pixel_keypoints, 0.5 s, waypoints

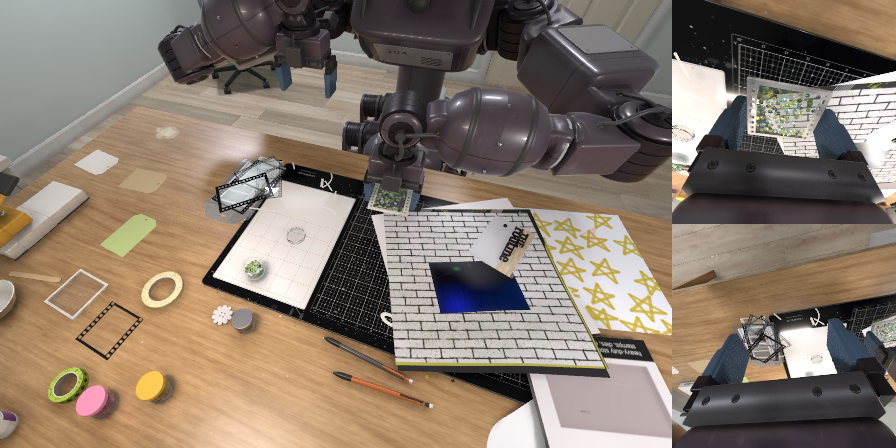R -60 -298 671, 4 62 78, 93 26 -25, 94. L 112 -58 632, 3 62 79, 95 21 -21, 80. Camera 1272, -3 -62 -78

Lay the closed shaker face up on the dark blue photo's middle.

R464198500448286500496298500 L617442376626521394574504395
